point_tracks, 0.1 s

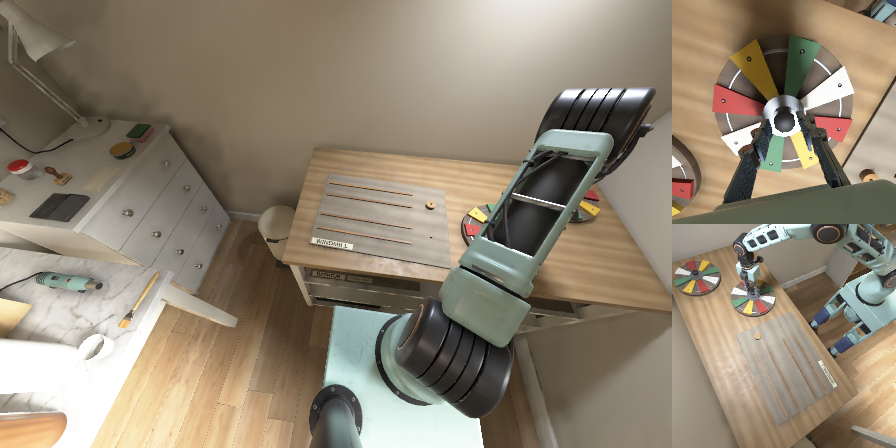R 604 6 772, -2 56 83, -92 32 -23, 45. Base. Camera 1507, 0 -54 -84
0: (536.8, 202.8, 0.672)
1: (517.1, 221.8, 0.780)
2: (503.1, 227.9, 0.765)
base: (0.000, 0.000, 0.000)

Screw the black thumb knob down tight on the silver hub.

0: (536.5, 202.9, 0.672)
1: (512.5, 218.8, 0.786)
2: (507.1, 231.0, 0.758)
